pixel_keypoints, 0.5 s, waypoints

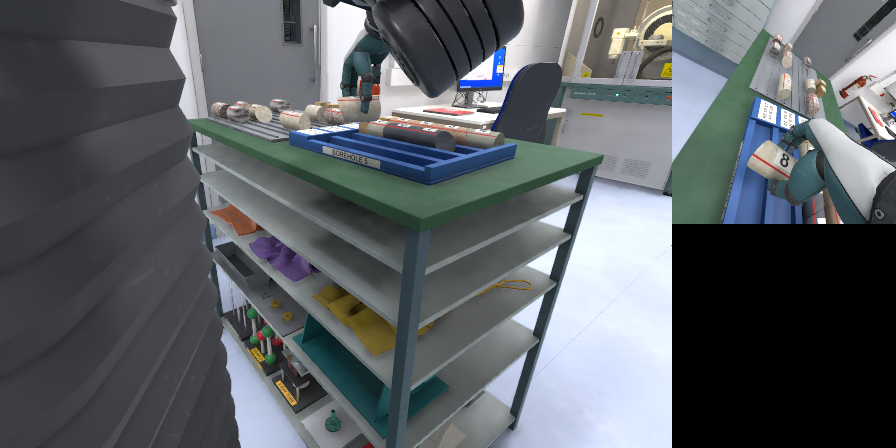R 44 -237 711, 0 91 41, -36 -38 85, 42, tips 15 16 124, 24 73 125, 6 73 125, -10 42 57, -22 41 52. Base. Camera 1060, 1 -91 -41

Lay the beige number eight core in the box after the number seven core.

R551208460546317486551309468t503537489i498481495m499481493r500500500l500501499 B500500500
